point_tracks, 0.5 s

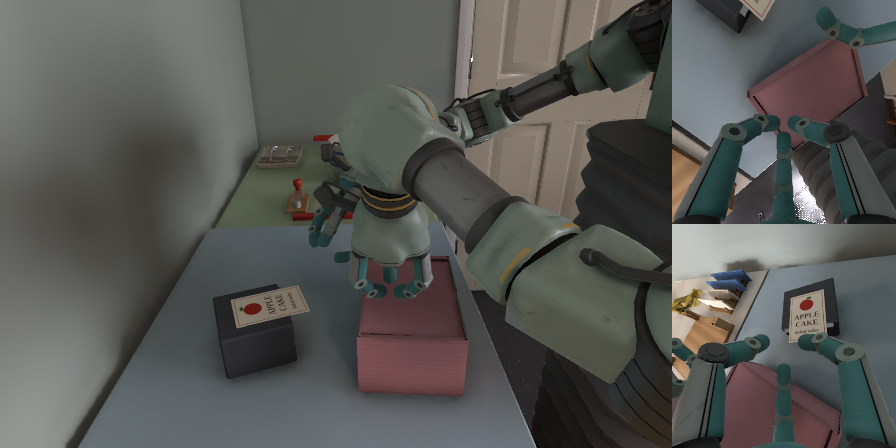R -13 32 712, -57 79 -22, 10 34 94, 38, tips 0 -27 146, 23 13 146, -23 13 146. L 70 77 586, 9 69 72, 8 -73 68, 12, tips 0 14 147, 12 -7 147, -12 -7 147. Base. Camera 509, -5 -90 -44
0: (369.4, 184.3, 0.739)
1: (324.8, 237.6, 0.685)
2: (329.0, 248.6, 0.739)
3: (0.000, -0.027, 0.146)
4: (0.023, 0.013, 0.146)
5: (-0.023, 0.013, 0.146)
10: (389.0, 218.1, 0.499)
11: (389.0, 272.8, 0.597)
12: (389.0, 292.9, 0.575)
13: (0.000, 0.014, 0.147)
14: (0.012, -0.007, 0.147)
15: (-0.012, -0.007, 0.147)
base: (0.000, 0.000, 0.000)

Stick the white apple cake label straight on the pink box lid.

0: (342.1, 199.6, 0.776)
1: (305.6, 249.1, 0.702)
2: (301.0, 259.4, 0.755)
4: (0.024, 0.013, 0.146)
5: (-0.024, 0.013, 0.146)
10: (389.1, 218.1, 0.499)
11: (388.9, 272.7, 0.597)
12: (389.0, 292.9, 0.575)
